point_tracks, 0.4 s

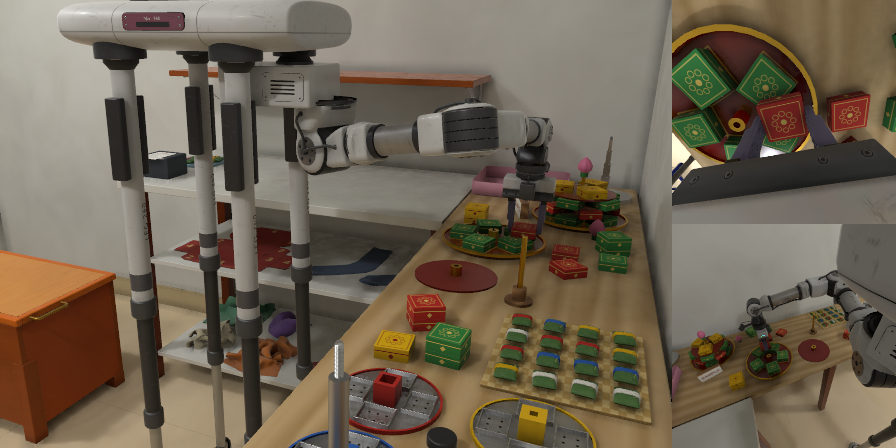R 442 8 1402, -1 95 30, 91 13 -38, 54. Base. Camera 479, 1 -95 -30
0: (529.2, 176.3, 1.366)
1: (507.8, 224.4, 1.416)
2: (540.3, 228.4, 1.388)
base: (0.000, 0.000, 0.000)

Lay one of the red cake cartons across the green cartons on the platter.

0: (529.1, 176.3, 1.366)
1: (505.0, 224.1, 1.419)
2: (543.3, 228.7, 1.385)
